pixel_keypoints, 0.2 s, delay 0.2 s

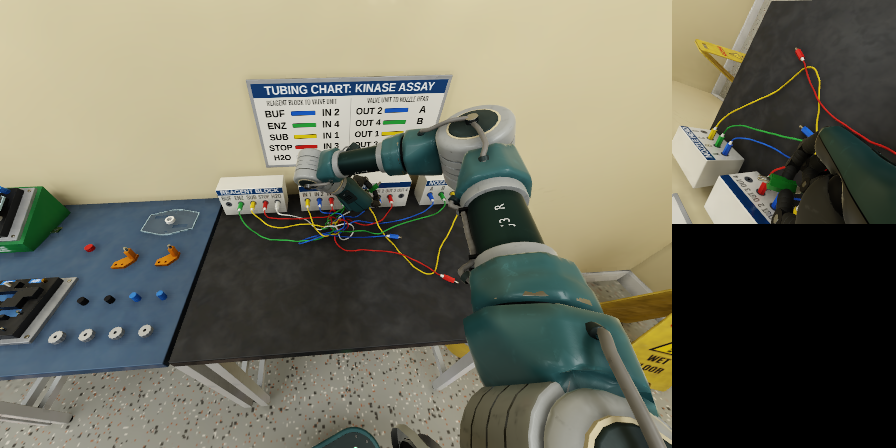R 106 -100 702, 51 -33 79, 49 87 4, 0, tips 15 36 105, 18 57 109, 7 45 63, -10 43 56, -22 42 51. Base. Head -24 46. Camera 598, 0 -69 -72

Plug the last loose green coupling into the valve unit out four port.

R520459492t504519489i505479485m500500500r500499500l500500500 B500500500
